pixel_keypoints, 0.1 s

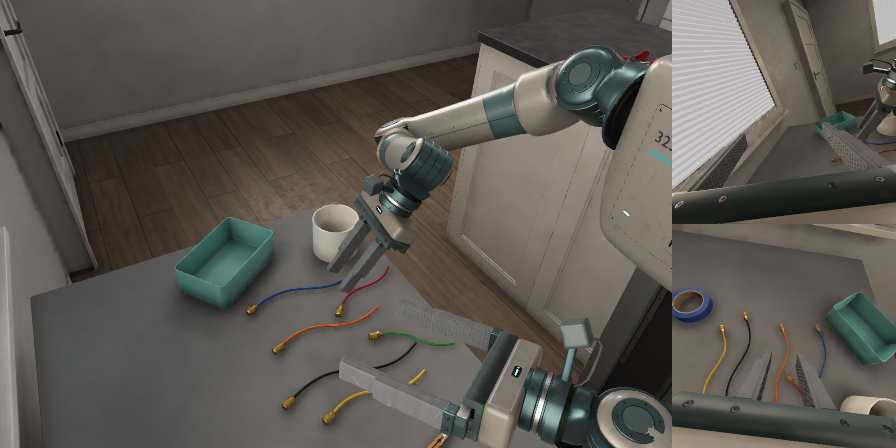R 9 95 928, -54 75 37, -39 -62 68, 42. L 53 133 590, -85 -25 47, 53 -32 78, 128. Camera 810, 0 -78 -63

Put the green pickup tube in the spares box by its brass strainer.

R560538509536628517522593518 L644728500570626500512720500
